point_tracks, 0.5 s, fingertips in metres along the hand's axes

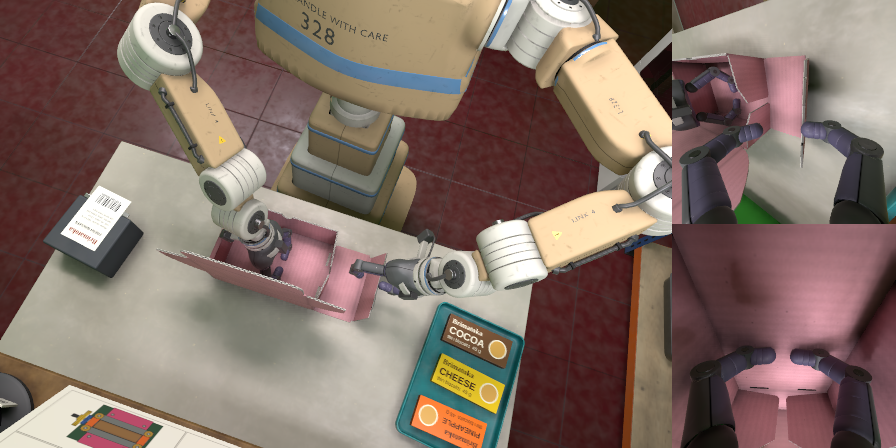R -108 86 879, 19 43 88, 29 -88 37, 14, tips 0 -17 126, 0 14 127. L 62 107 795, -55 15 82, 79 44 44, 39, tips 0 26 129, 0 -30 131. Base. Camera 854, 6 -36 -93
0: (263.4, 241.6, 0.773)
1: (280.1, 271.8, 0.872)
2: (285.6, 256.9, 0.885)
3 thumb: (0.000, -0.017, 0.126)
4 index: (0.000, 0.014, 0.127)
10: (412.5, 276.7, 0.696)
11: (379.7, 285.6, 0.808)
12: (356.0, 273.7, 0.782)
13 thumb: (0.000, 0.026, 0.129)
14 index: (0.000, -0.030, 0.131)
base: (0.000, 0.000, 0.000)

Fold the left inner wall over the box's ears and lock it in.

0: (263.6, 241.9, 0.779)
1: (279.3, 273.7, 0.877)
2: (286.4, 254.6, 0.893)
3 thumb: (0.000, -0.020, 0.130)
4 index: (0.000, 0.020, 0.130)
10: (412.7, 284.2, 0.732)
11: (402.5, 299.6, 0.847)
12: (373.5, 288.8, 0.839)
13 thumb: (0.000, 0.030, 0.130)
